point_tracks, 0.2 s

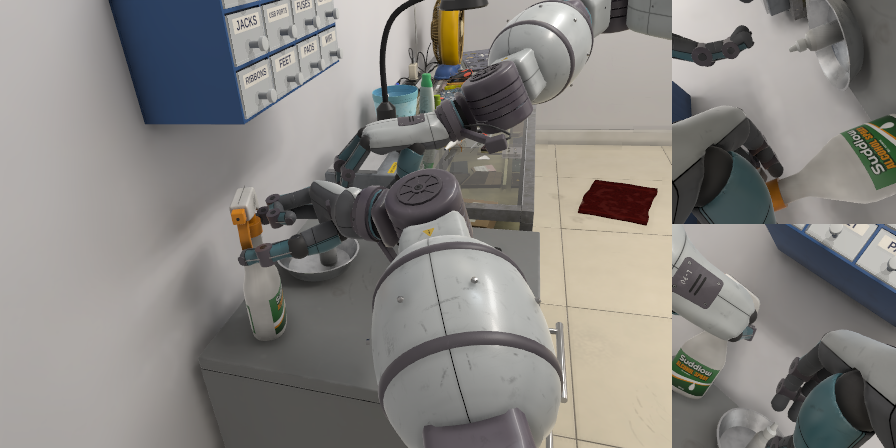R 45 -43 814, -38 79 49, -92 -36 -14, 27, tips 22 35 154, 34 82 154, 9 82 154. L -108 16 683, -95 30 11, 6 52 -85, 46, tips 22 -12 153, 21 -104 155, 8 -54 93. Camera 468, -11 -88 -47
0: (395.3, 131.9, 0.756)
1: (375.8, 201.8, 0.818)
2: (349.5, 191.3, 0.811)
3: (0.022, 0.035, 0.154)
4: (0.034, 0.082, 0.154)
5: (0.009, 0.082, 0.154)
10: (339.1, 208.1, 0.669)
11: (253.4, 248.5, 0.655)
12: (256.9, 221.9, 0.711)
13: (0.022, -0.012, 0.153)
14: (0.021, -0.104, 0.155)
15: (0.008, -0.054, 0.093)

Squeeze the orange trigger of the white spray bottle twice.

0: (401.1, 131.5, 0.754)
1: (379.6, 201.3, 0.816)
2: (353.4, 190.2, 0.808)
5: (0.009, 0.082, 0.155)
10: (339.5, 206.6, 0.669)
11: (253.9, 246.3, 0.655)
12: (257.2, 221.1, 0.709)
13: (0.022, -0.015, 0.153)
14: (0.021, -0.101, 0.155)
